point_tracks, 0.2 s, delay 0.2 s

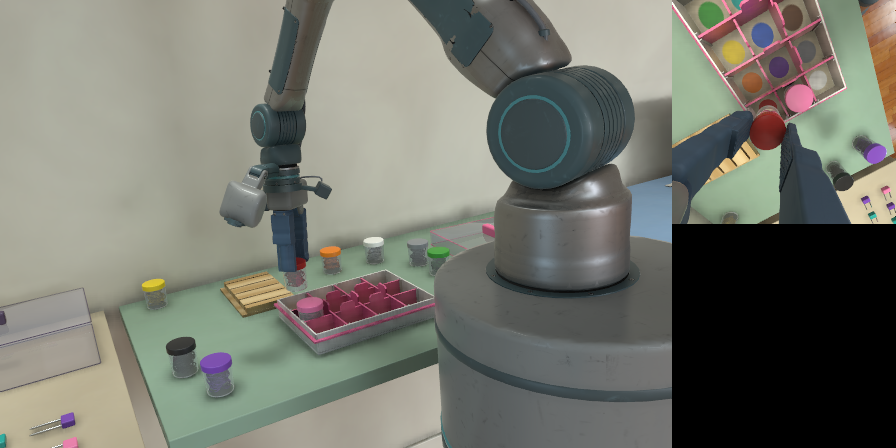R -85 72 1087, 6 98 17, -34 18 -92, 39. Base. Camera 482, -10 -95 -28
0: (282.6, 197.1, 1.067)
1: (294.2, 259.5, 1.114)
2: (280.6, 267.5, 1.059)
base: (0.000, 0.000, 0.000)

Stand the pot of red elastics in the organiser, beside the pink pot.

0: (283.8, 210.9, 1.074)
1: (294.7, 272.6, 1.119)
2: (282.5, 280.4, 1.069)
